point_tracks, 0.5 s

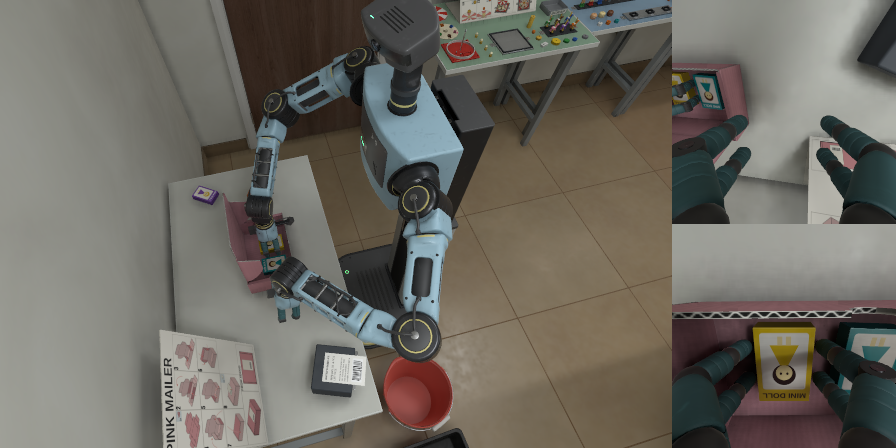R -221 66 1368, 1 53 85, 25 82 -51, 60, tips 19 -38 131, 19 38 131, -19 38 131, -19 -38 131. L -140 211 1100, -17 43 89, 25 89 -38, 69, tips 19 43 131, 19 -43 131, -19 -43 131, -19 42 131. Base. Camera 2016, -1 -53 -85
0: (264.1, 224.0, 1.265)
1: (267.7, 232.7, 1.388)
2: (271.8, 252.8, 1.347)
3: (0.019, -0.038, 0.131)
4: (0.019, 0.038, 0.131)
5: (-0.019, 0.038, 0.131)
6: (-0.019, -0.038, 0.131)
10: (286.1, 287.9, 0.994)
11: (286.7, 316.5, 1.083)
12: (280.2, 284.9, 1.117)
13: (0.019, 0.043, 0.131)
14: (0.019, -0.043, 0.131)
15: (-0.019, -0.043, 0.131)
16: (-0.019, 0.042, 0.131)
base: (0.000, 0.000, 0.000)

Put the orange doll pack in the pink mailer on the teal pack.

0: (264.6, 212.0, 1.215)
1: (268.7, 220.8, 1.341)
2: (272.1, 244.1, 1.294)
3: (0.019, -0.043, 0.131)
4: (0.019, 0.043, 0.131)
5: (-0.019, 0.043, 0.131)
6: (-0.019, -0.043, 0.131)
10: (286.1, 287.8, 0.994)
11: (286.7, 316.4, 1.083)
12: (280.2, 284.8, 1.117)
13: (0.019, 0.042, 0.131)
16: (-0.019, 0.043, 0.131)
